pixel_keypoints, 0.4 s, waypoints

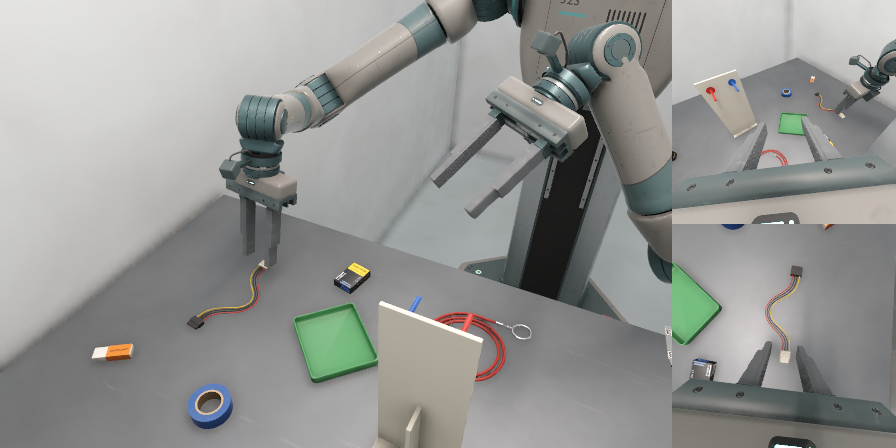R -143 55 943, -9 88 46, -80 -34 50, 46. L 166 -44 687, -71 70 11, -49 -60 64, 64. Camera 664, -5 -79 -62

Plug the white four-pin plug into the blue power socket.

R424461504436556503411537503 L684357499600426499639477499
